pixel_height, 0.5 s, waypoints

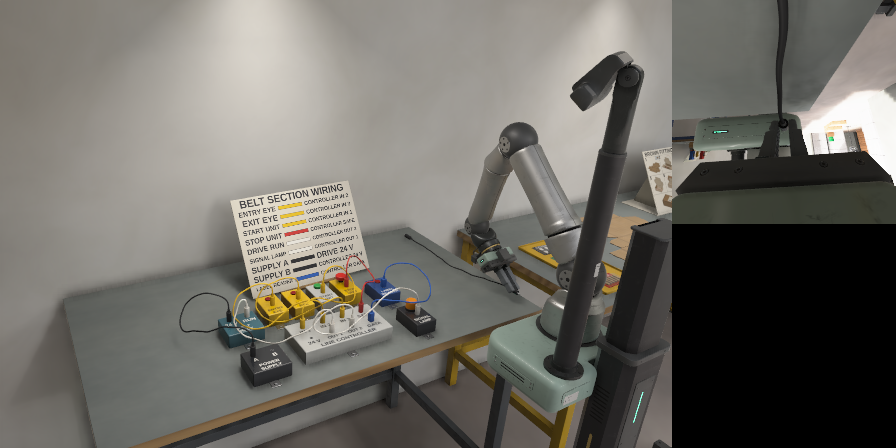R 561 835 1502, 41 62 -67, 85 0 53, 13. Base. Camera 882, 1 39 92, 100 -3 0

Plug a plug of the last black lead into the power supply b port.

R515248171521501513487 B500500500
